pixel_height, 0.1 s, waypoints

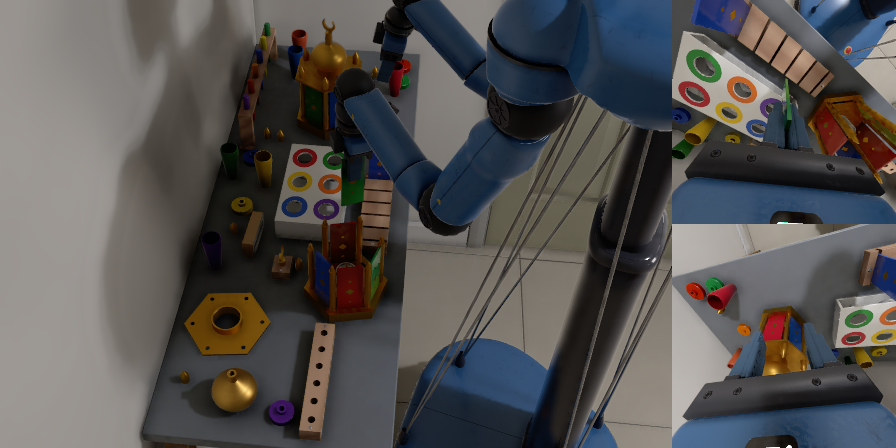R 111 1191 1599, -18 97 17, -14 14 -98, 54. L 33 1239 1298, 0 100 0, 32 0 -95, 8. Base. Camera 1404, 0 73 68, 100 0 0

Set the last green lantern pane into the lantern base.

R384066213 L331189167499465500492 B500500500
